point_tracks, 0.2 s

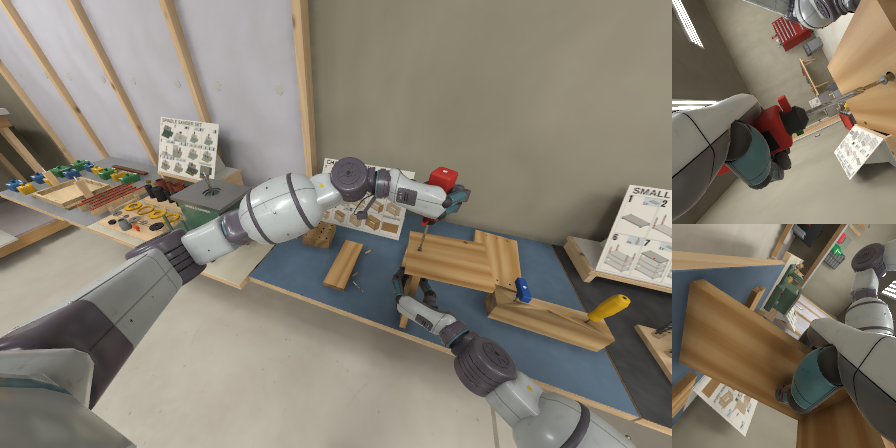R 220 151 647, 18 -62 76, -98 -11 15, 11, tips 18 40 153, 27 71 154, 4 73 155. L 282 -70 508, 91 -21 36, -42 -49 77, 0, tips 13 -55 142, 28 -39 132, 7 -43 97. Base. Head 22 38. Camera 1448, 0 -79 -62
0: (415.0, 313.7, 0.555)
1: (416.9, 276.0, 0.645)
2: (405.7, 274.4, 0.649)
3: (0.018, 0.040, 0.153)
4: (0.027, 0.071, 0.154)
5: (0.004, 0.073, 0.155)
10: (418.0, 201.6, 0.466)
11: (455.5, 190.5, 0.516)
12: (462.9, 193.9, 0.501)
13: (0.013, -0.055, 0.142)
14: (0.028, -0.039, 0.132)
15: (0.007, -0.043, 0.097)
base: (0.000, 0.000, 0.000)
head: (0.378, 0.666)

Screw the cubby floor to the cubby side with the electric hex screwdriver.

0: (414.8, 313.7, 0.556)
1: (414.2, 275.7, 0.647)
2: (407.0, 274.8, 0.650)
3: (0.031, 0.078, 0.137)
4: (0.029, 0.043, 0.141)
5: (0.006, 0.059, 0.149)
10: (416.4, 205.8, 0.474)
11: (454.8, 194.3, 0.521)
12: (462.0, 197.8, 0.505)
13: (0.018, -0.076, 0.132)
14: (0.027, -0.035, 0.128)
15: (0.009, -0.039, 0.093)
